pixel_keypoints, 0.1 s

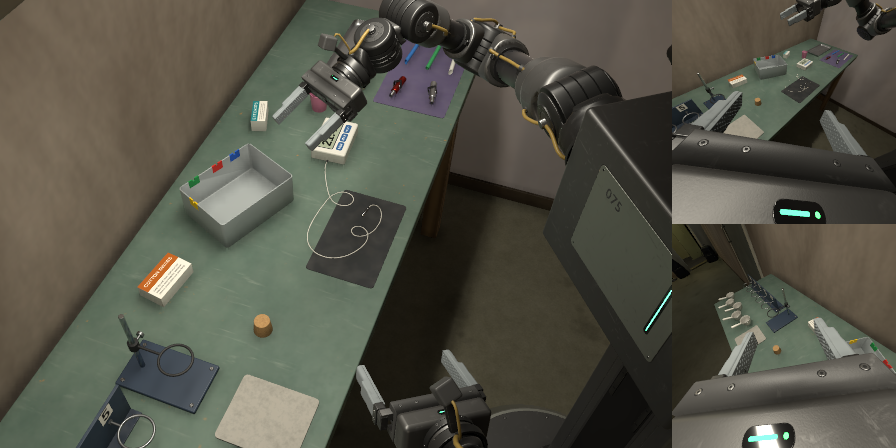R -69 -165 1201, -69 72 -9, -66 -57 48, 80. L 92 188 898, -31 -46 83, 95 -11 29, 110. Camera 1169, 0 -64 -77

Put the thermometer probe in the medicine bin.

R490317522452405530427362532 L610813500
